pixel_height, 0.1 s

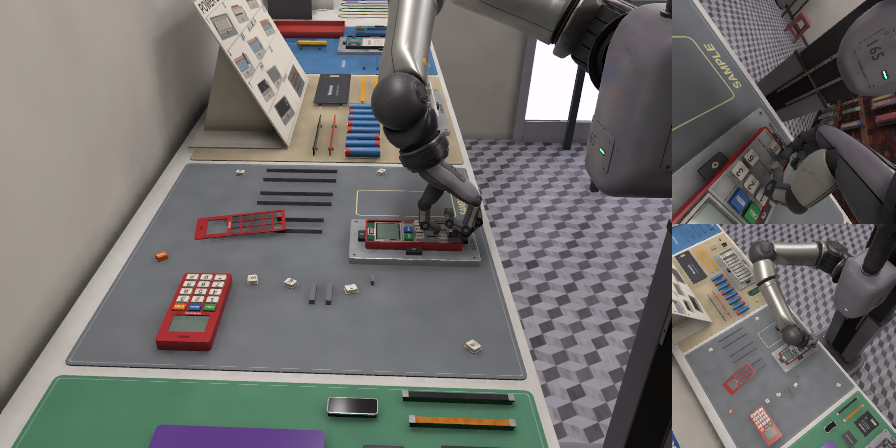R 147 449 737, -15 98 -12, 99 14 -9, 7, tips 14 25 90, 15 53 92, 6 36 62, -8 34 55. Base. Camera 473, 0 50 87, 100 1 0

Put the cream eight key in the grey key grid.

R442232032500501500499t500500500i500500500m500500500r500500501
